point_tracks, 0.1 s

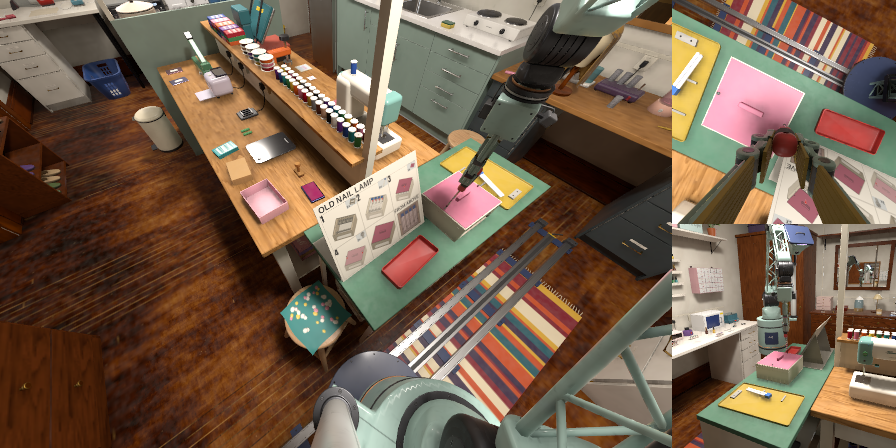R 411 -154 689, 0 55 84, -60 67 -44, 31. Base. Camera 1565, 0 -55 -83
0: (491.5, 139.3, 0.589)
1: (471.5, 168.3, 0.700)
2: (465.9, 177.7, 0.678)
base: (0.000, 0.000, 0.000)

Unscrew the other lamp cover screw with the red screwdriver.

0: (490.0, 141.0, 0.594)
1: (468.4, 172.1, 0.699)
2: (466.9, 176.1, 0.690)
